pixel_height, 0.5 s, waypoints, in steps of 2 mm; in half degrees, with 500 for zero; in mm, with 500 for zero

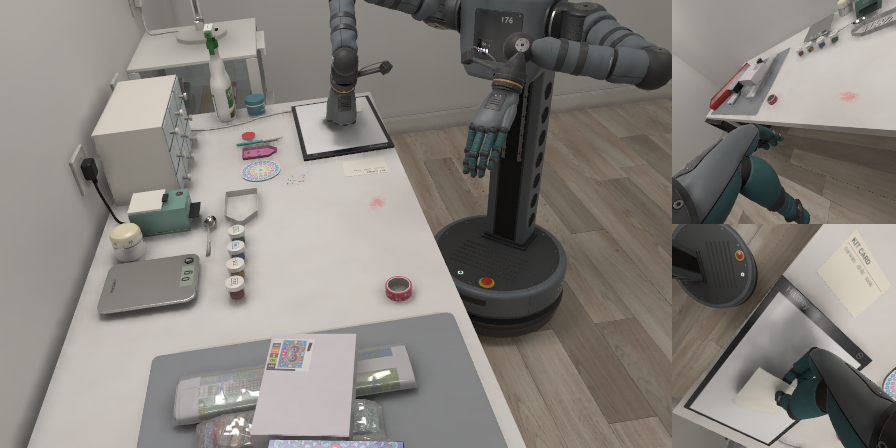R -39 660 1447, -18 45 87, 2 89 -46, 0, tips 15 42 123, 16 56 125, 7 45 63, -10 43 56, -22 42 51. L 250 610 1064, 0 100 0, 62 0 79, 96, tips 15 12 123, 21 -106 124, 4 -106 125, -13 -107 122, -28 -104 102. Camera 1459, -5 58 82, 100 9 0

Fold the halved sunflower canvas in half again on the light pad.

R343116394499500500500t501508497i502490496m500499500r500500500l501499500 L482156424
